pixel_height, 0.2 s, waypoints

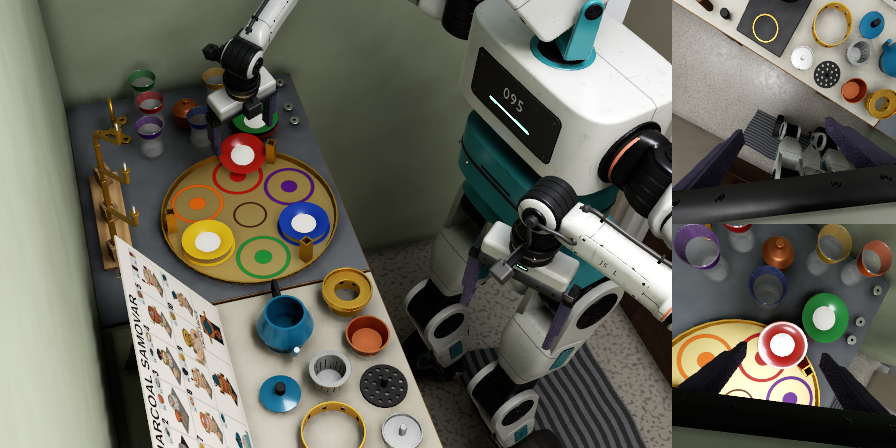R -128 1259 1298, -4 97 25, 79 -12 60, 116. L 319 1094 750, 0 100 0, -83 0 55, 128. Base. Camera 1352, 4 76 65, 100 -5 0

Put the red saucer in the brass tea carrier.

R242142067500499500500 L506316259 B500500500
